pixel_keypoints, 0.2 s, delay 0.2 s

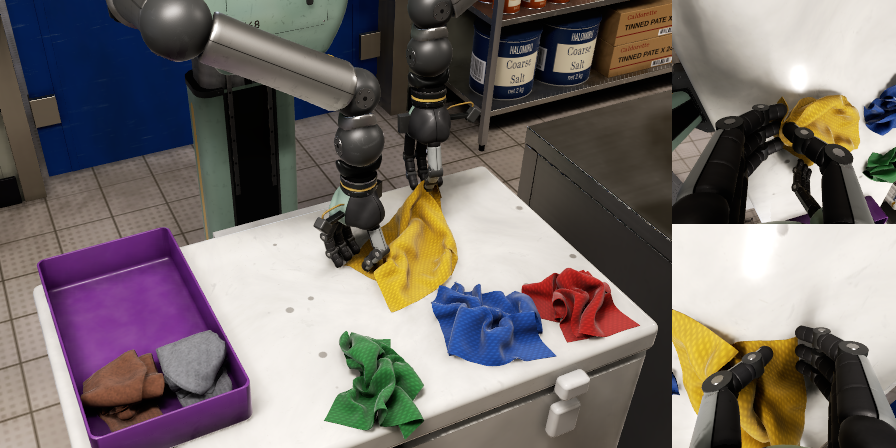R 36 58 1438, 0 79 61, -78 -38 50, 25, tips 0 -22 144, 23 22 146, 0 21 146, -23 20 146. L 164 -76 1498, 4 89 46, 22 44 -87, 0, tips 0 7 142, 23 -6 145, 0 -10 146, -23 -6 144. Base. Camera 1780, 0 -80 -60

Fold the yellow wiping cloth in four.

R519465503525554505510543501t500509497i500495499m500496499r500495499 L591341500t500497498i500500500m500504498r500500500 B500500500
